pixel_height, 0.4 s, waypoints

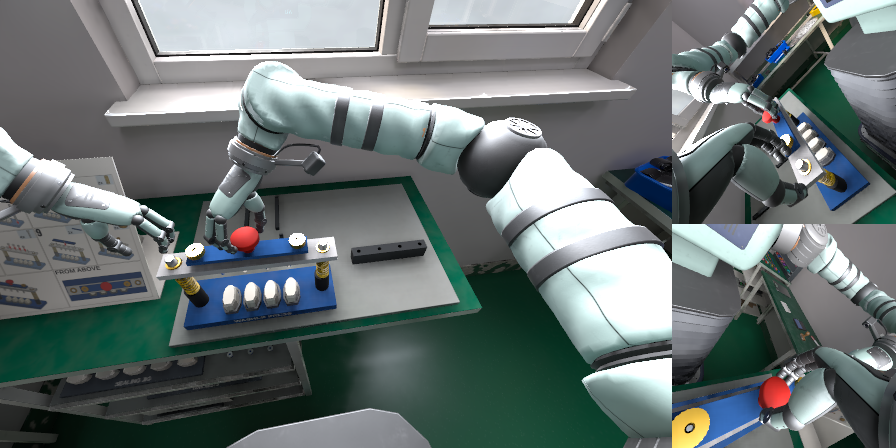R -136 329 257, 0 100 -1, -71 -1 -70, 39, tips 13 13 105, 20 64 106, 5 65 106. L -281 329 233, 0 100 0, -97 0 -24, 39, tips 13 -14 104, 20 -65 105, 5 -65 106. Base. Head -9 41. Camera 551, 2 76 66, 100 -2 0

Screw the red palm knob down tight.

R244235222501572500482t501512498i499493499m500492498 L144246223500500500501t500501500 B500500500
